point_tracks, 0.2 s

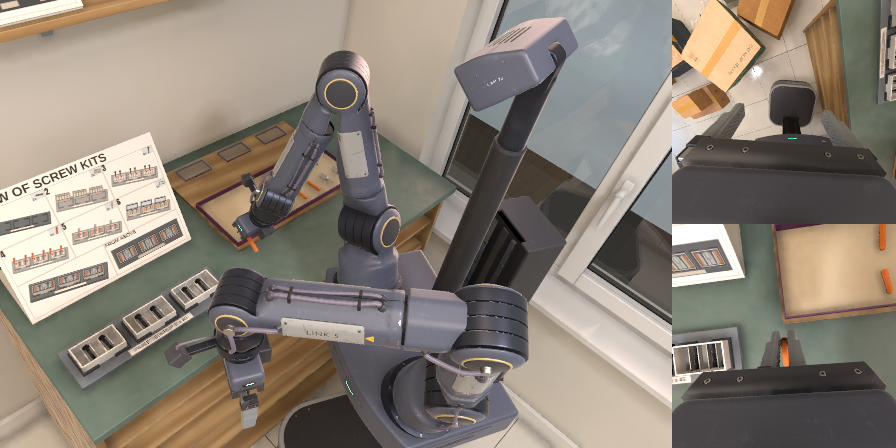R -223 23 1392, -42 35 84, 73 -43 54, 10. L -153 255 874, -13 69 71, -35 -70 62, 110. Base. Camera 1135, 13 -69 -71
0: (260.8, 214.7, 1.291)
1: (241.3, 234.6, 1.384)
2: (251.1, 229.4, 1.400)
10: (238.3, 343.8, 0.788)
11: (228.5, 349.9, 0.914)
12: (248.1, 423.0, 0.833)
base: (0.000, 0.000, 0.000)

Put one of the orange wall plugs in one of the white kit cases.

0: (246.2, 226.0, 1.261)
1: (225.8, 243.6, 1.353)
2: (235.1, 238.6, 1.369)
10: (238.7, 343.7, 0.788)
11: (228.8, 349.7, 0.914)
12: (248.4, 422.9, 0.833)
base: (0.000, 0.000, 0.001)
